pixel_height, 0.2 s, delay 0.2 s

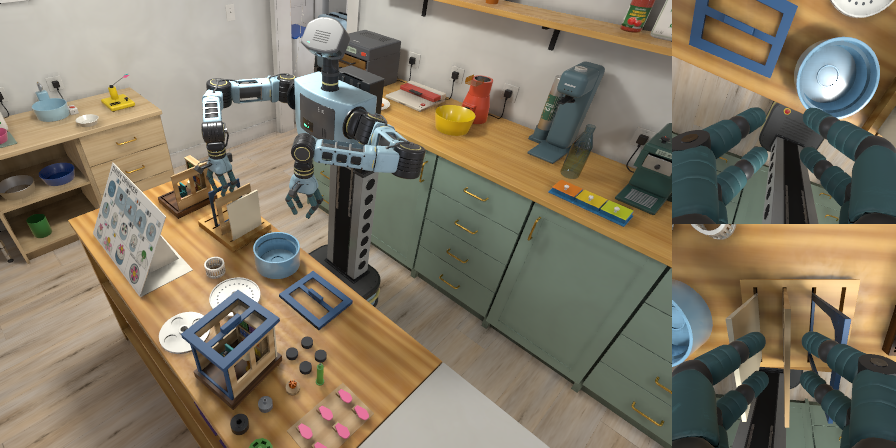R -373 876 1255, 2 100 -2, -75 2 67, 27, tips 19 -22 131, 19 22 131, -19 21 131, -19 -21 131. L -71 820 1072, 0 100 0, -93 0 37, 28, tips 19 22 131, 19 -22 131, -19 -22 131, -19 22 131. Base. Camera 1100, 2 63 77, 100 -4 0

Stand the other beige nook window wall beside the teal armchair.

R222187223500500500501t500500500i500501500m500500500r500500500 L303208280500500500501t500500500i500500500m500500500r500501500 B500500500
